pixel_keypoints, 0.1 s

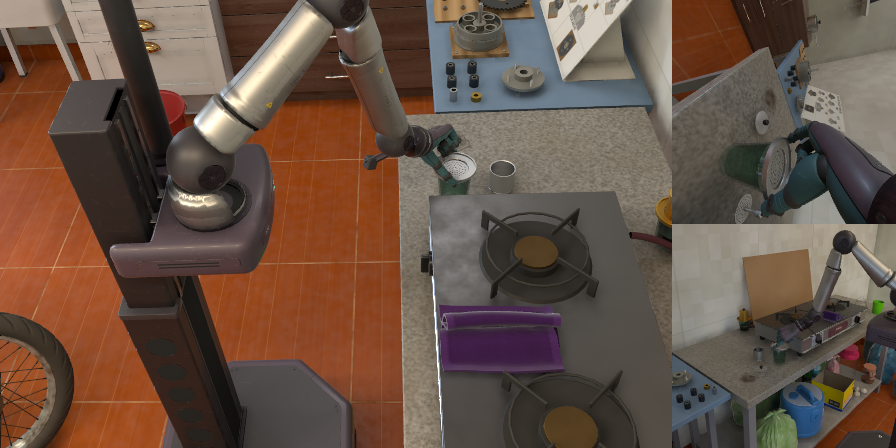R 258 -130 1607, 67 56 48, 12 -73 67, 63, tips 14 -6 125, 16 98 126, 6 45 63, -10 43 56, -22 42 51. Base. Camera 1187, -8 -69 -72

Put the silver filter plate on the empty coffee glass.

R581368507614433510615403503t500509502i499491502m500500500r500499500l501500500 B500500500
